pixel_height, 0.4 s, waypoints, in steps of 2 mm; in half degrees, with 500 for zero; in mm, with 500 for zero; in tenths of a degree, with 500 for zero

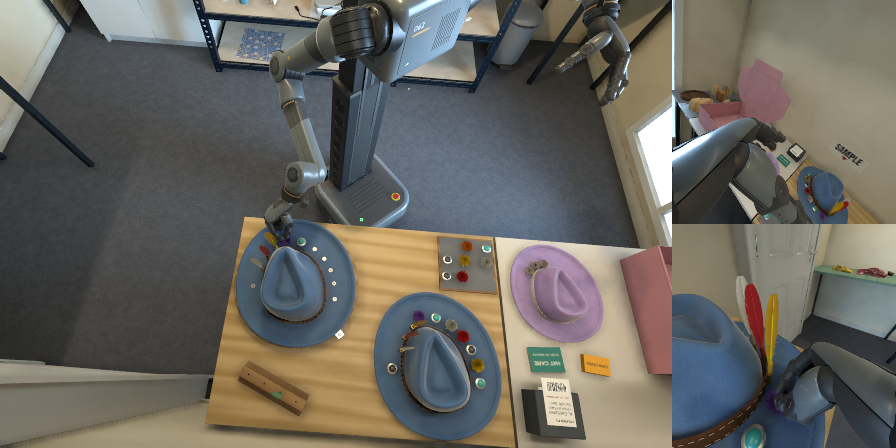R -129 1061 408, 20 86 -47, -97 13 -18, 0, tips 17 40 122, 24 52 123, 6 44 74, -13 41 66. L 564 571 587, -55 52 -66, -79 -5 62, 96, tips 17 13 122, 29 -106 123, 6 -107 125, -18 -107 121. Base. Camera 1963, 3 92 39, 100 -4 0

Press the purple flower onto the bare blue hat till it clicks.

R283237440500500500503t499491503i501508503m500500501r500500502 L585080696500500500500 B500500500
